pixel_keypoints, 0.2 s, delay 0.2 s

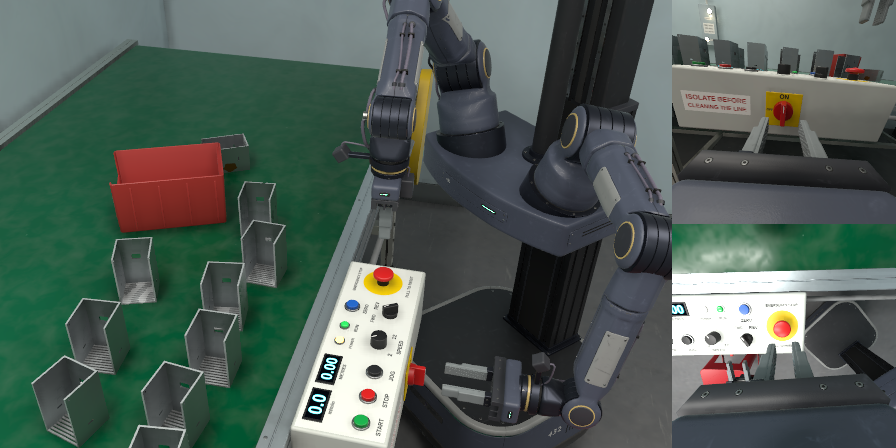R 92 6 1343, -1 83 56, 17 -56 81, 22. L 203 277 1289, -97 -14 18, 23 -55 80, 43. Camera 1659, 1 -82 -57

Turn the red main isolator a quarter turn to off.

R528362522524458517526436524 L656741506589709501586739511
